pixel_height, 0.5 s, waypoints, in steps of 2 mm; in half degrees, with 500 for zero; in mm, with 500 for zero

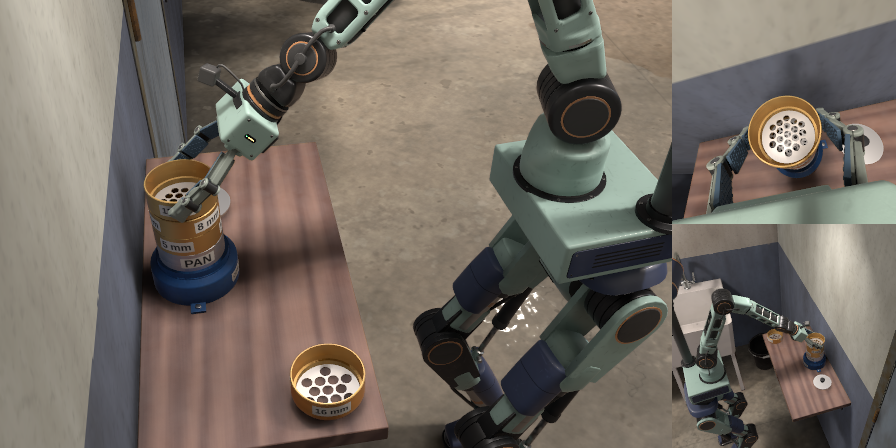R -237 711 880, -71 69 -14, -20 0 98, 103. Camera 1748, 0 67 75, 100 0 0

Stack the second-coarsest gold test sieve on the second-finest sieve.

R179188516500500500491
